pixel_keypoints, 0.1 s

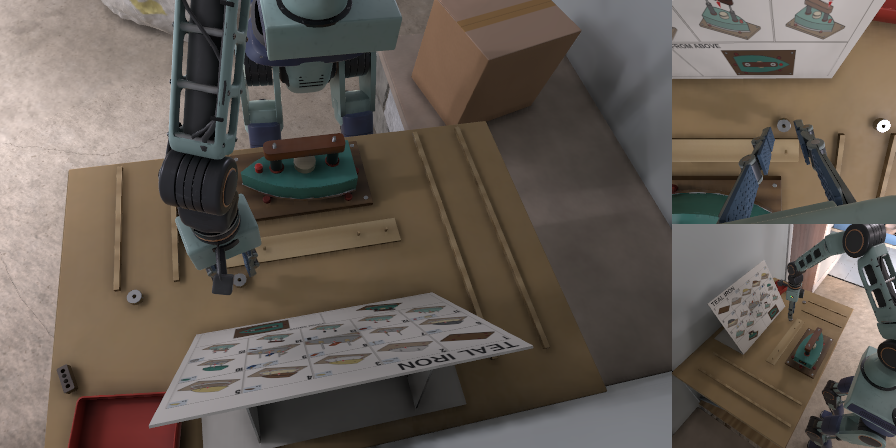R -168 80 721, -7 45 89, -89 37 -26, 36. Base. Camera 747, 7 -45 -89

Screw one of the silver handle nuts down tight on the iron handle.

R388524501415559500384578500 B500500500
